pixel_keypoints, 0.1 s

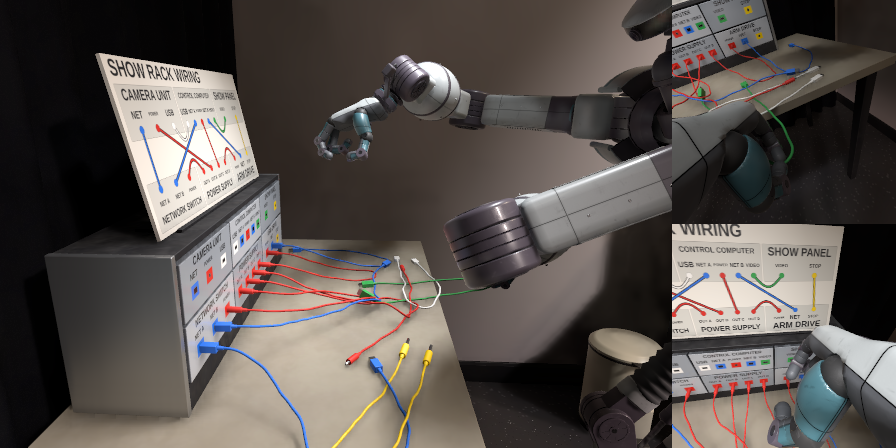R 7 -148 1085, -22 96 -17, -87 -11 47, 21, tips 24 29 134, 25 87 135, 9 54 93. L 407 166 1197, 5 86 51, 99 4 -16, 0, tips 23 -55 134, 27 -72 135, 9 -56 78. Base. Camera 1275, -1 -96 -26

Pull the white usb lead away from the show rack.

R513335500511406498494404501t500500500i500501500m500500500 L661536500659594500651593500t503487492i503514493m500500500
